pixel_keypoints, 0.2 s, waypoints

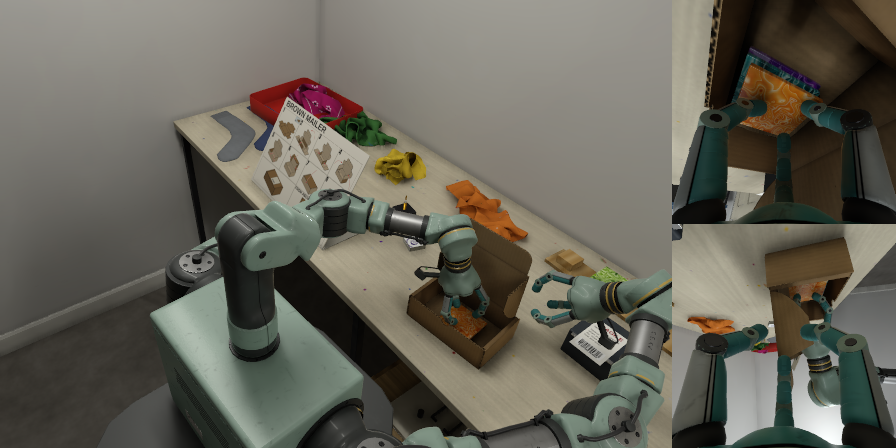R 442 165 1090, -48 17 86, -86 -25 -44, 43, tips 0 -30 147, 26 15 147, -25 14 146. L 303 212 1234, 20 80 57, -21 -53 82, 45, tips 0 30 147, 27 -15 146, -27 -16 147. Base. Camera 984, 3 -77 -63

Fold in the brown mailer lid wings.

R753593479714606481695614481t500499500i500500499m500500500 L613575495617611498629641493t500502501i501500501m500500500 B500500500
